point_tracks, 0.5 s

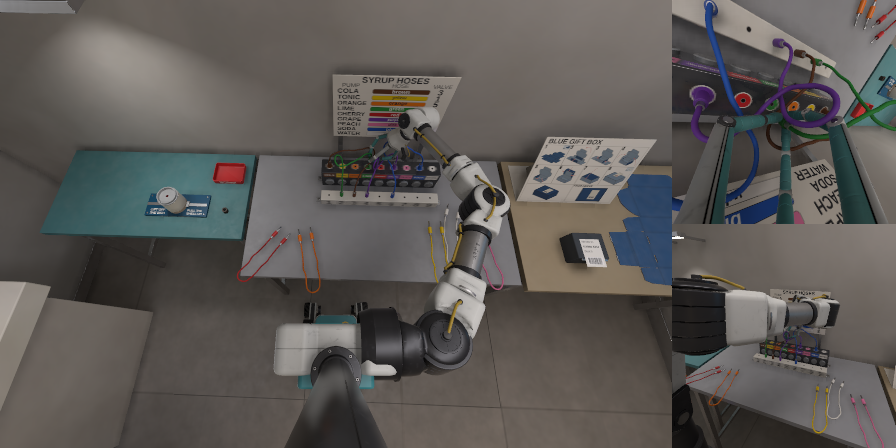R 148 -272 1179, -50 25 83, -84 -38 -39, 9, tips 0 -9 199, 8 2 199, -11 10 199. Base. Head 0 68. Camera 1169, 0 -37 -93
0: (389.5, 143.8, 1.079)
1: (373.3, 159.4, 1.185)
2: (367.7, 156.1, 1.173)
3: (0.000, -0.009, 0.199)
4: (0.008, 0.002, 0.199)
5: (-0.011, 0.010, 0.199)
base: (0.000, 0.000, 0.000)
head: (0.001, 1.186)

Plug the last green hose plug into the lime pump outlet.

0: (385.2, 139.7, 1.089)
1: (370.6, 158.9, 1.189)
2: (366.6, 156.7, 1.184)
3: (0.000, 0.003, 0.194)
4: (-0.010, -0.006, 0.192)
5: (0.005, -0.003, 0.192)
